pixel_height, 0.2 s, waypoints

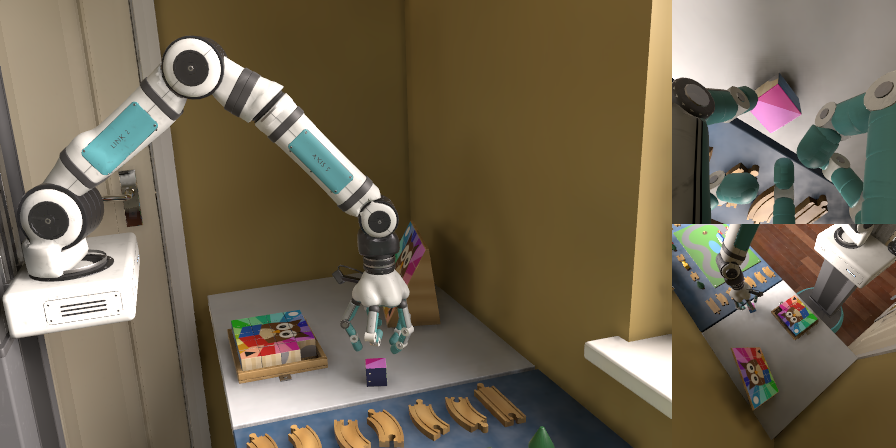R 56 550 1106, 0 100 0, 100 0 -3, 50, tips 0 -46 147, 26 -8 108, 16 21 147, -15 22 146, -25 -8 108. Base. Camera 631, -2 27 96, 100 6 0

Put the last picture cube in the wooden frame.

R382344076500500500500t500500500i500500500m499501500r500499500l500500500 B500500500
